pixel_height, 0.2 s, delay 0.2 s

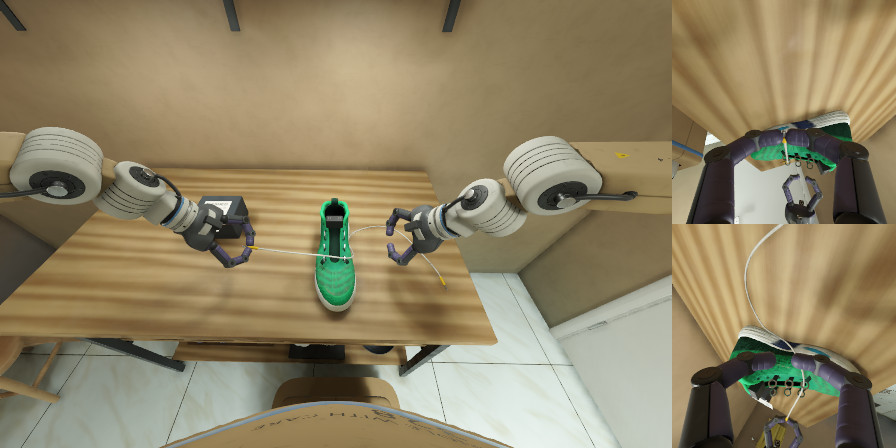R 122 419 323, -42 82 38, 0 42 -91, 15, tips 0 -16 130, 0 15 131. L -191 420 300, 52 84 15, 9 -22 97, 1, tips 0 9 129, 0 -9 130. Base. Head 0 48. Camera 521, 0 75 67, 100 0 0

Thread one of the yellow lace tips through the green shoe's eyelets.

R387240102500500500501t500499500i500500500 L233248094494504493499t500495497i500509495 B500500500 E500499
